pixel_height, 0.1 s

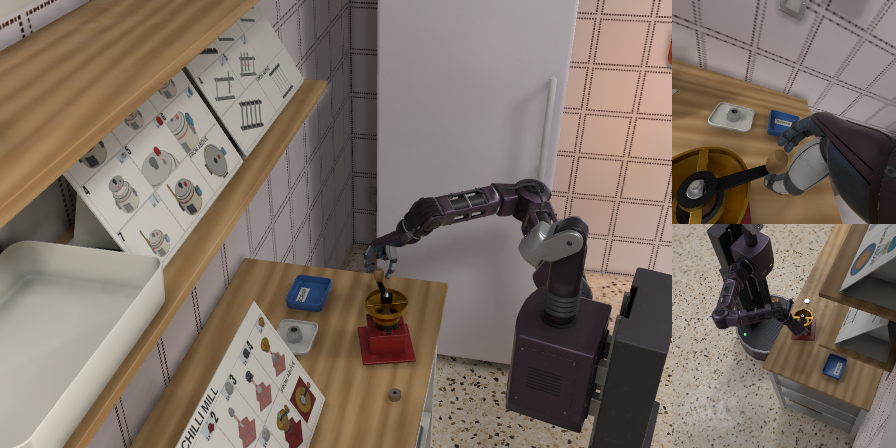R 78 1112 1545, -18 95 -25, -81 0 58, 39, tips 13 14 104, 20 65 105, 5 65 105, -8 34 55, -18 33 50. Base. Camera 1281, -1 53 85, 100 3 0

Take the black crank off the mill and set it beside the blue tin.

R378272162500500500501t500500500i500500500m500500500r500500500l500500500 B500500500
